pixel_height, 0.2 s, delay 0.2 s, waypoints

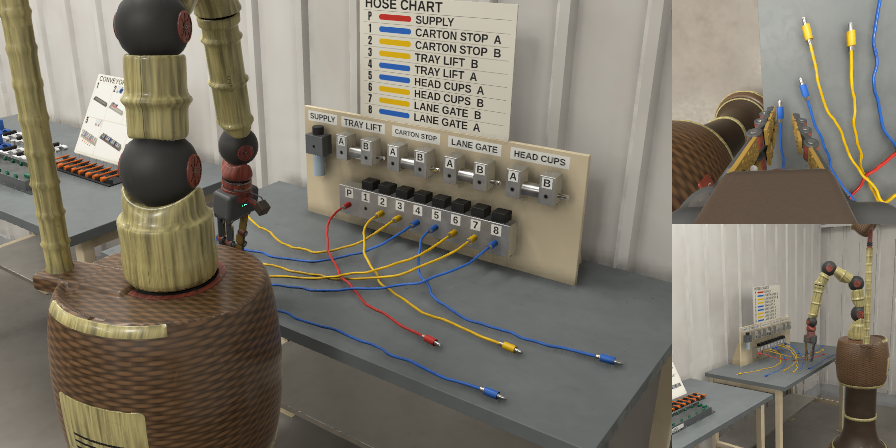R -245 722 1543, -12 99 10, 61 0 79, 25. Base. Camera 805, -1 38 92, 100 2 0

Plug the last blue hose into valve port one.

R229261079500500501500 B500500500
